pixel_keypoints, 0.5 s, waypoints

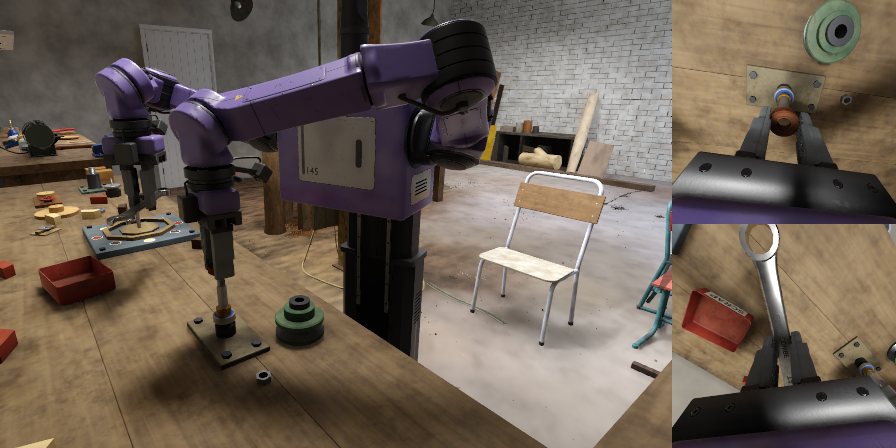R -371 -44 792, 0 95 30, 100 -1 2, 19. L -178 63 629, 0 95 30, 56 25 -79, 33. Base. Camera 379, -1 -95 -30

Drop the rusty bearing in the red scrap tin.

R298370500302465500313464499 L375391447387522454378509447 B501500500
